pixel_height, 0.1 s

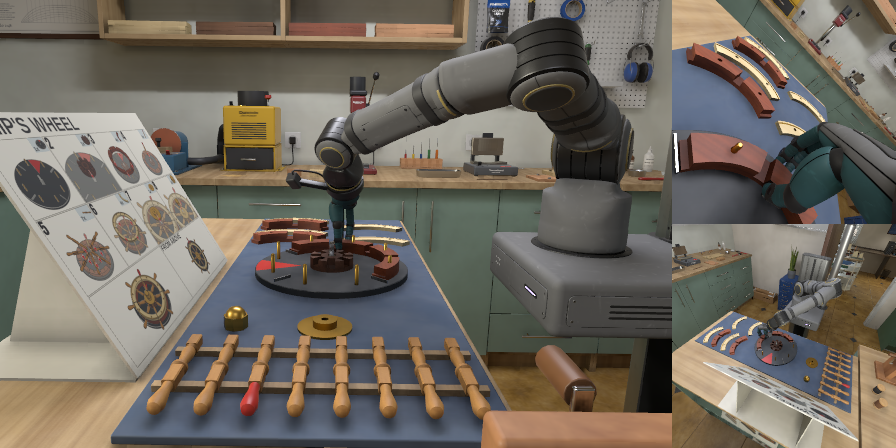R 12 231 903, -2 100 2, 21 -1 98, 19, tips 13 23 104, 18 54 105, 3 55 105. Base. Camera 268, 0 21 98, 100 -1 0

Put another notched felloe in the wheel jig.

R340242036500500500503t500498500i500502500m500502500
